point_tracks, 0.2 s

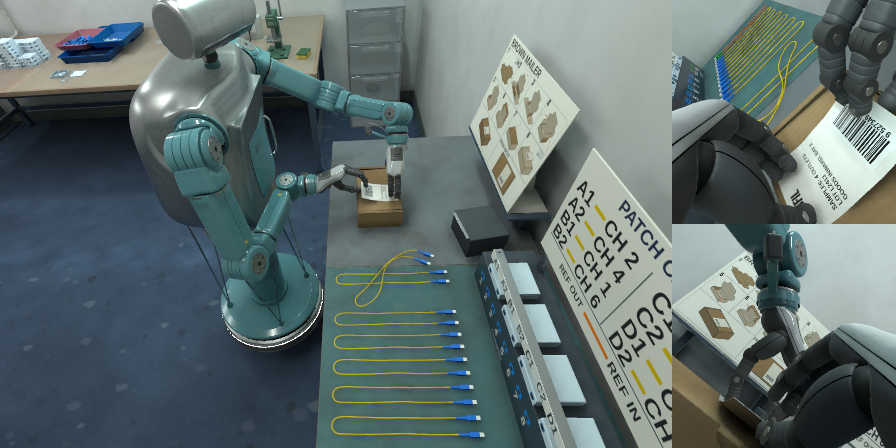R 76 -118 1093, 86 34 38, 51 -59 -63, 18, tips 15 30 124, 21 63 126, 4 63 126. L 174 -110 1099, 7 68 73, 2 -73 68, 32, tips 16 -23 124, 21 -70 125, 4 -72 124. Base. Camera 1621, -7 -68 -73
0: (325.9, 169.2, 1.047)
1: (356.3, 188.6, 1.105)
2: (363.1, 180.6, 1.081)
3: (0.015, 0.030, 0.124)
4: (0.021, 0.063, 0.126)
5: (0.004, 0.063, 0.126)
10: (393.0, 156.2, 1.011)
11: (390.5, 182.2, 1.117)
12: (391.9, 193.4, 1.081)
13: (0.016, -0.023, 0.124)
14: (0.021, -0.070, 0.125)
15: (0.004, -0.072, 0.124)
base: (0.000, 0.000, 0.000)

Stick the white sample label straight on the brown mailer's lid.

0: (322.0, 171.1, 1.042)
1: (352.5, 189.0, 1.105)
2: (359.2, 180.7, 1.082)
5: (0.004, 0.063, 0.125)
10: (392.8, 159.0, 1.021)
11: (389.9, 183.9, 1.129)
12: (391.6, 196.3, 1.089)
13: (0.015, -0.020, 0.125)
14: (0.021, -0.073, 0.125)
15: (0.004, -0.074, 0.125)
